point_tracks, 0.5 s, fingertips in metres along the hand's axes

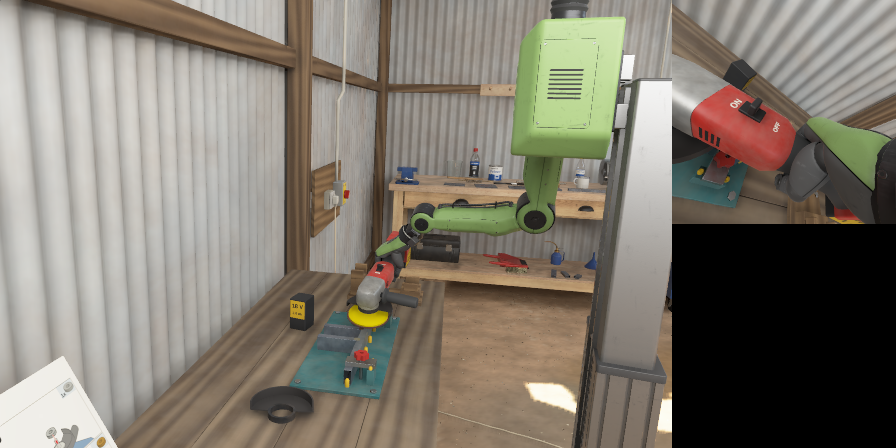R 157 158 1570, 8 92 38, -88 -11 46, 1, tips 14 36 122, 21 55 122, 5 49 122, -12 60 121. Base. Camera 1405, 2 -98 -21
0: (386.7, 239.4, 1.525)
1: (391.9, 277.4, 1.566)
2: (385.2, 276.3, 1.575)
3 thumb: (0.014, 0.036, 0.122)
4 index: (0.021, 0.055, 0.122)
5 middle: (0.005, 0.049, 0.122)
6 ring: (-0.012, 0.060, 0.121)
base: (0.000, 0.000, 0.000)

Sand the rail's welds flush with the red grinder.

0: (387.0, 236.5, 1.528)
1: (391.7, 274.6, 1.568)
2: (385.4, 273.5, 1.577)
3 thumb: (0.015, 0.056, 0.115)
4 index: (0.020, 0.047, 0.119)
5 middle: (0.005, 0.047, 0.121)
6 ring: (-0.012, 0.057, 0.120)
base: (0.000, 0.000, 0.001)
